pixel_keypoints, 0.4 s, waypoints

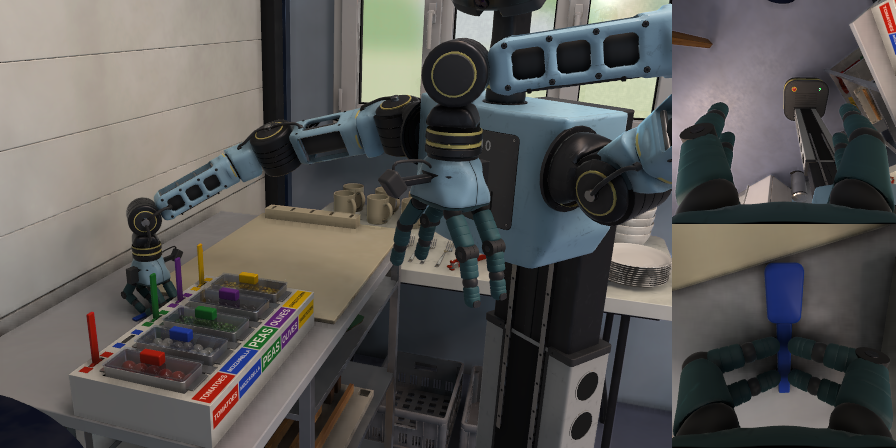R -391 194 1381, -1 95 32, 84 18 -51, 6, tips 19 -11 108, 19 11 107, -19 12 108, -19 -11 107. L 124 53 734, -1 95 32, -51 -28 81, 112, tips 19 66 131, 19 -66 131, -19 -66 131, -19 66 131. Base. Camera 619, 1 -95 -32

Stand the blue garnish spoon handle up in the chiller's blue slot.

R312546497314623496320626498t500503499i500495498m500496498r500504498 L614414500 B500500500
